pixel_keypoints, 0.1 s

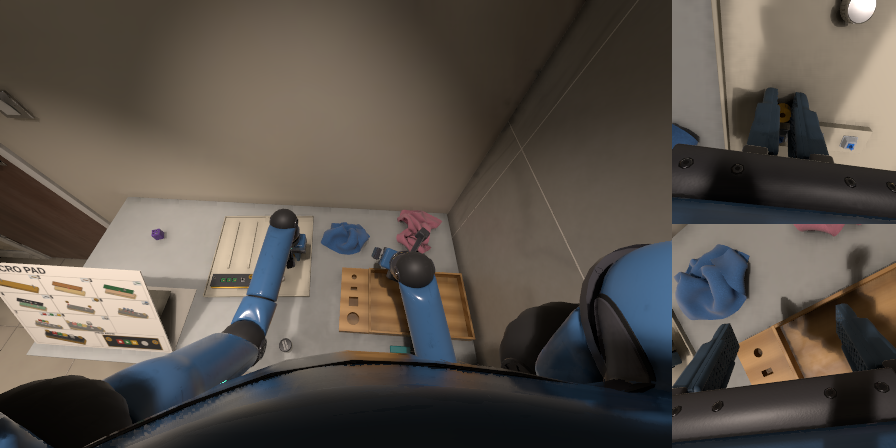R 163 103 739, 2 4 100, 92 39 -3, 94. L -145 114 901, 0 54 84, -100 -4 3, 15. Base. Camera 840, 0 -54 -84

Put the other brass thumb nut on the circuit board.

R564558500 L452520490455545491461545492 B500500500
